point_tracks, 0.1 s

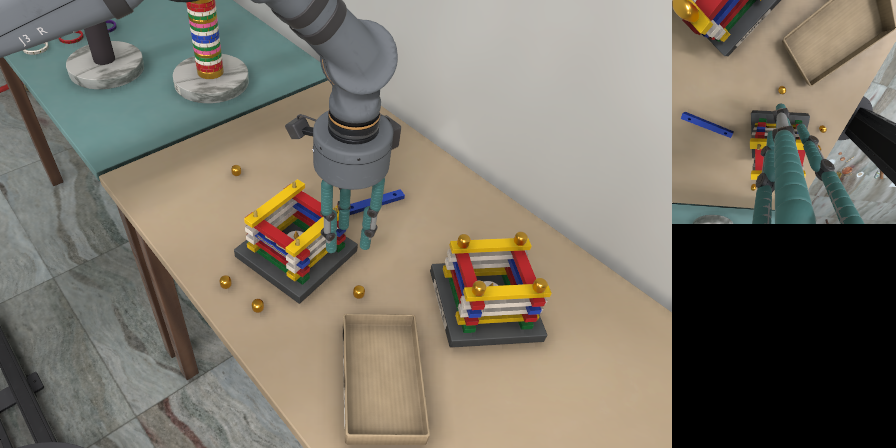R 16 16 859, -3 68 73, 14 73 -67, 43. Camera 760, 4 -68 -73
0: (349.6, 174.0, 0.772)
1: (342.8, 218.7, 0.880)
2: (349.3, 249.7, 0.838)

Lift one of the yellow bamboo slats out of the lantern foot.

0: (336.1, 157.8, 0.772)
1: (333.4, 204.5, 0.881)
2: (333.0, 234.9, 0.838)
